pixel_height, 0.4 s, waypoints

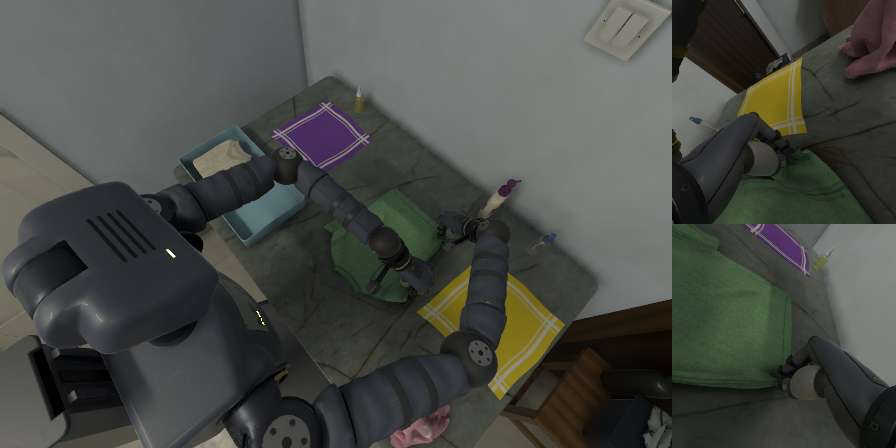R 314 856 376, 3 100 -5, -36 5 93, 0, tips 14 41 125, 22 51 126, 4 51 125, -13 47 122, -28 49 110. L 193 834 203, 4 100 -2, -89 5 45, 0, tips 15 -41 125, 21 -52 126, 4 -51 125, -12 -47 122, -27 -49 110. Base. Camera 876, -2 90 44, 100 2 0

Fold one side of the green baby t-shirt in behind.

R441232028494498495500t508544473i496474486m500488493r500500500l500501500 L405279072497509495501t507456473i497526487m501511493r500500500l500500500 B500500500
